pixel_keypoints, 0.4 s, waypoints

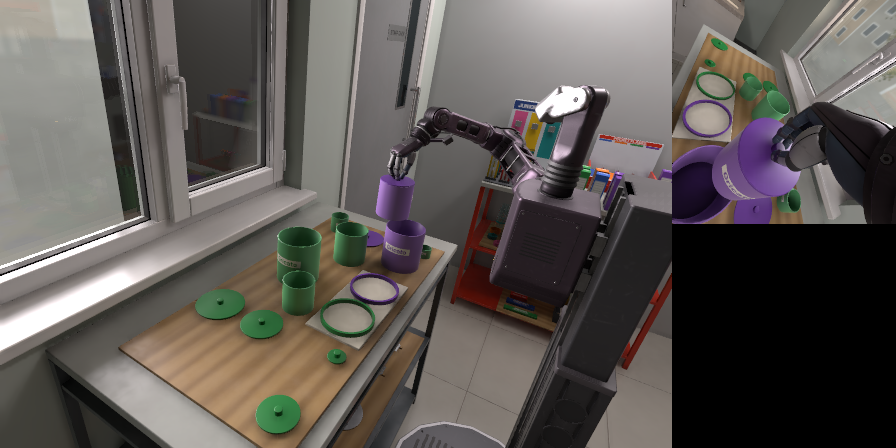R 189 -144 1173, -16 90 41, -89 5 -46, 8, tips 12 29 104, 20 48 106, 5 50 105, -8 36 47, -18 35 43. Base. Camera 667, 9 -90 -43

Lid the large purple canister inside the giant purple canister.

R585380497578438494574439496t502514495i498493498m500493497r500499500l500500500 B500500500
